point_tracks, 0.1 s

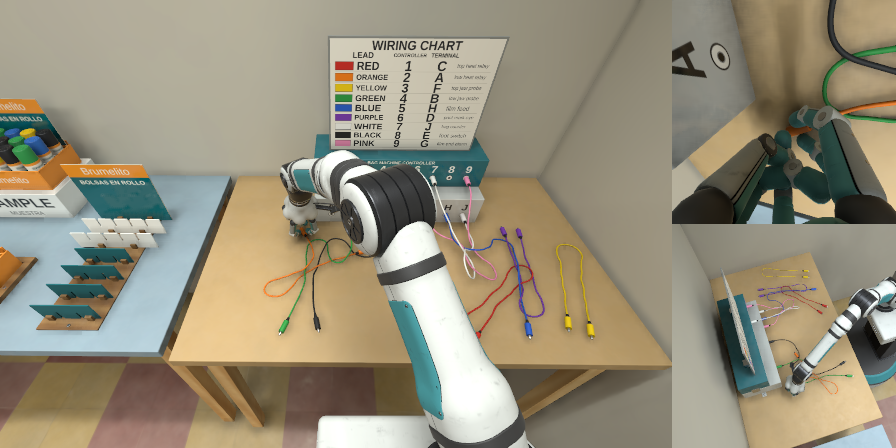R -106 3 977, -5 49 87, -87 40 -28, 23, tips 0 24 107, 23 -8 146, 14 20 146, 5 -9 127, 23 9 80. Base. Head 0 45. Camera 1557, 0 -71 -71
0: (299.5, 203.3, 0.872)
1: (307.4, 221.2, 0.983)
2: (294.9, 226.8, 0.971)
3: (0.000, 0.024, 0.107)
4: (0.023, -0.008, 0.146)
5: (0.014, 0.020, 0.146)
6: (0.005, -0.009, 0.127)
7: (0.023, 0.009, 0.080)
base: (0.000, 0.000, 0.000)
head: (0.001, 0.785)

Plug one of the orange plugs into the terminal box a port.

0: (298.2, 198.1, 0.847)
1: (308.3, 216.8, 0.958)
2: (292.6, 223.2, 0.944)
3: (0.000, 0.028, 0.099)
4: (0.023, -0.008, 0.145)
5: (0.015, 0.020, 0.146)
6: (0.012, -0.016, 0.115)
7: (0.020, 0.007, 0.092)
